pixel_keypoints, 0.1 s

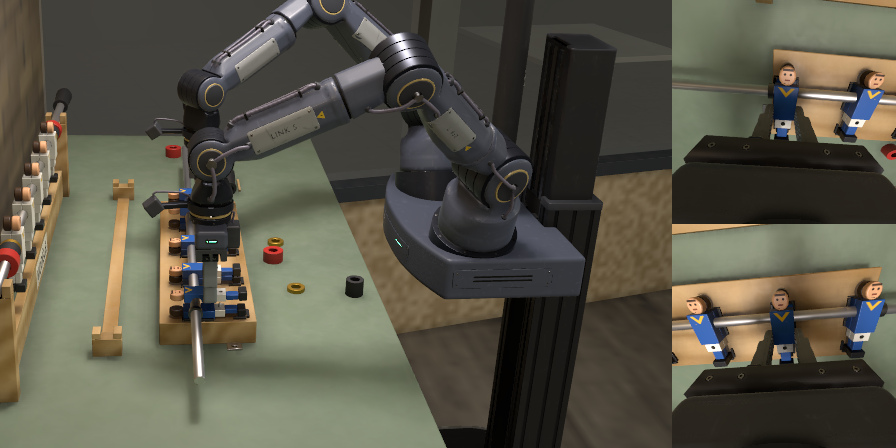R -257 -37 1876, -6 92 38, -16 -39 91, 29. L -198 102 1549, -6 92 38, -15 -38 91, 29. Base. Camera 779, 6 -92 -38

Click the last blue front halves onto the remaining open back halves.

R365384501365477508365471495 L373494502373594493373603510 B500500500
